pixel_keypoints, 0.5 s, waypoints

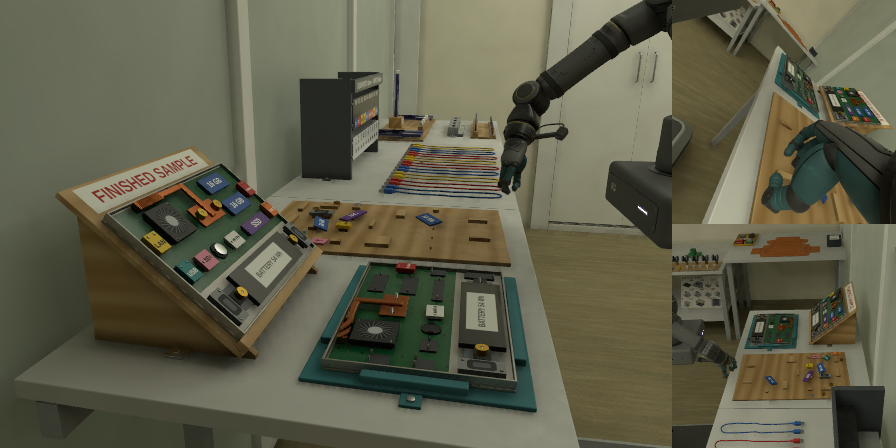R 366 -64 1182, -2 96 29, -59 22 -78, 16, tips 14 20 90, 14 59 91, 5 37 62. Base. Camera 1124, -1 -95 -30

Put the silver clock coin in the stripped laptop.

R679369499676451499670456499t500500500i501500500m500500500 B511457464
